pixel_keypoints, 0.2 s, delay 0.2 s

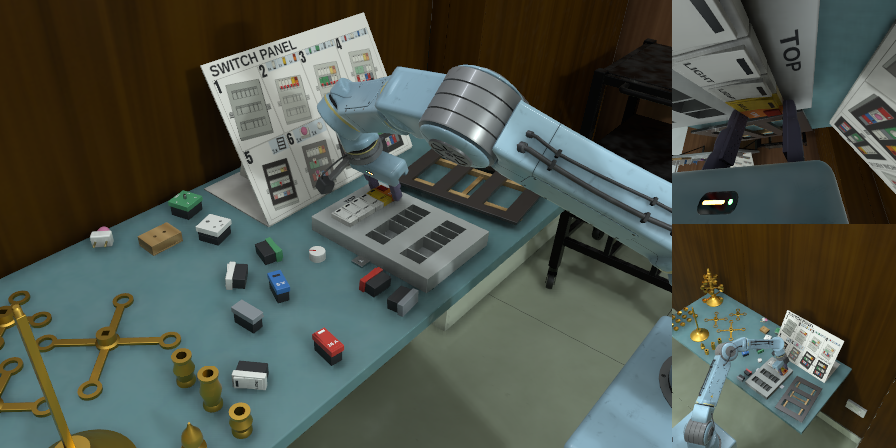R 74 -73 1179, 28 59 76, -73 -38 57, 43. Camera 1475, 0 -82 -57

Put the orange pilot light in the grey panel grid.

R522372499555451496523428503
